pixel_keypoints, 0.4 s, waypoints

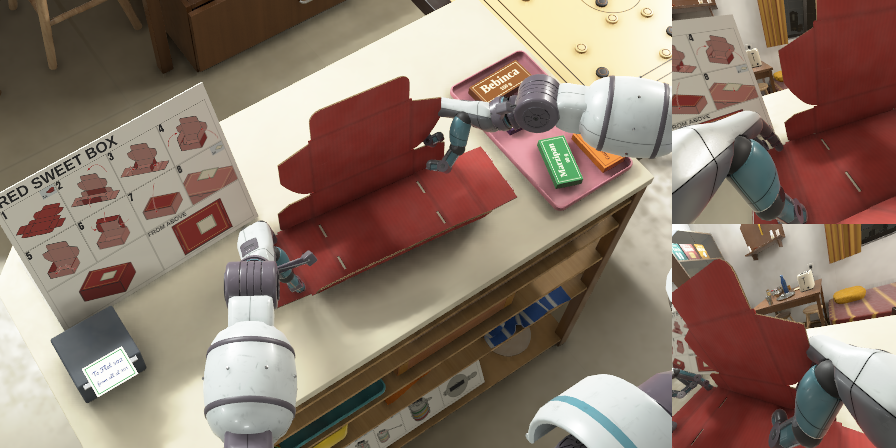R 157 -133 1883, -60 75 29, -60 -66 46, 34, tips 23 20 139, 23 95 141, 8 54 93. L -100 70 1823, 32 32 89, 47 77 -44, 63, tips 24 0 153, 24 -113 155, 8 -54 91. Base. Camera 1627, 1 -51 -86

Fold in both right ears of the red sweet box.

R616310511586393509571372510t500501500i500500500m500500500 L423535511458591510437536511t497500500i498497499m500500500 B500500500
